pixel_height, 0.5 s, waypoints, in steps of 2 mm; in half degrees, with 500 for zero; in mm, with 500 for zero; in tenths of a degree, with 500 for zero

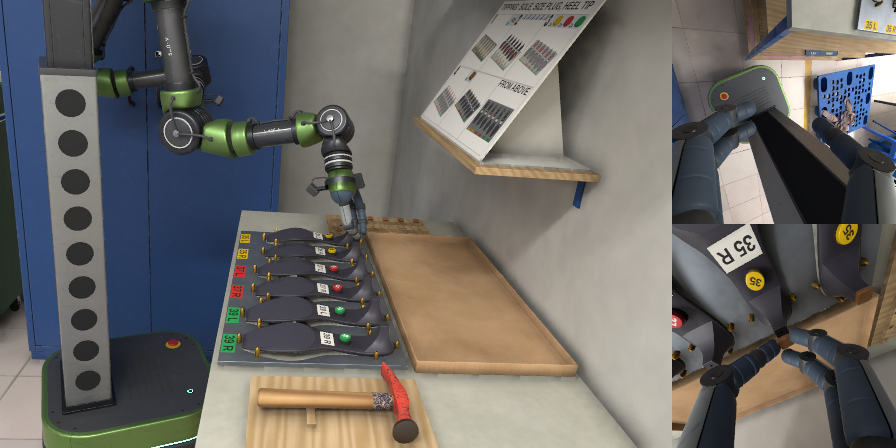R 87 441 1213, 37 92 12, 20 -20 96, 4, tips 0 -12 144, 12 14 146, -12 4 144. L -361 359 1601, 15 91 -39, -4 -39 -92, 58, tips 0 39 146, 12 -37 147, -12 -37 147. Base. Camera 1321, 3 33 94, 100 -9 0

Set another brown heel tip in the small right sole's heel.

R357231438500500500496t500503499i500493497m500500500 L195141481500500500499t500500500i500499500m500500500 B500500500
